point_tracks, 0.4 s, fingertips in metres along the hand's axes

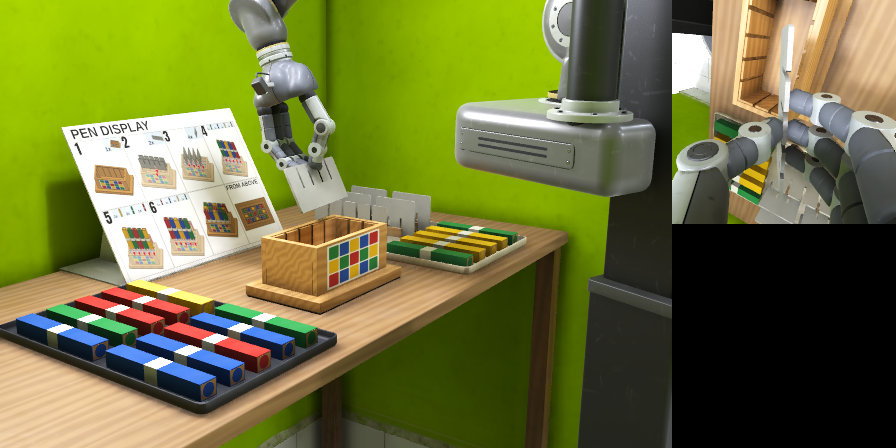R -48 -113 1403, 31 95 5, -85 25 47, 0, tips 0 -11 175, 30 11 178, 0 11 178, -30 11 177. Base. Camera 433, 0 -97 -24
0: (286.1, 93.2, 1.396)
1: (312.1, 157.1, 1.398)
2: (302.6, 160.4, 1.407)
3 thumb: (0.000, -0.011, 0.175)
4 index: (0.030, 0.011, 0.178)
5 middle: (0.000, 0.011, 0.178)
6 ring: (-0.030, 0.011, 0.177)
base: (0.000, 0.000, 0.000)

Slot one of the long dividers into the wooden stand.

0: (277.4, 103.3, 1.368)
1: (304.3, 167.9, 1.361)
2: (295.8, 171.4, 1.374)
3 thumb: (0.000, -0.001, 0.170)
4 index: (0.030, 0.006, 0.175)
5 middle: (0.000, 0.005, 0.175)
6 ring: (-0.030, 0.005, 0.175)
